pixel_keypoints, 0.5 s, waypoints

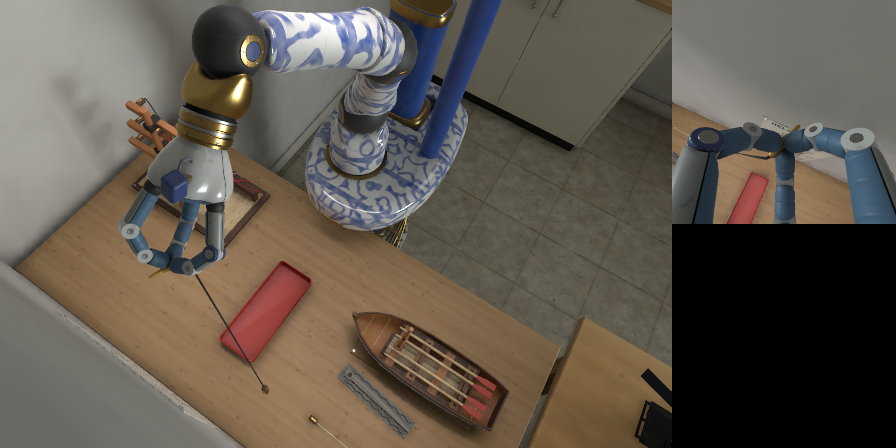R -190 49 536, -33 92 22, -85 -39 35, 6, tips 0 -11 132, 8 5 132, -10 7 132. Base. Camera 1152, 6 -47 -88

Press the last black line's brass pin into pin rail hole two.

R360413500339568503326556499t500503498i499500499m505495495 B500500500
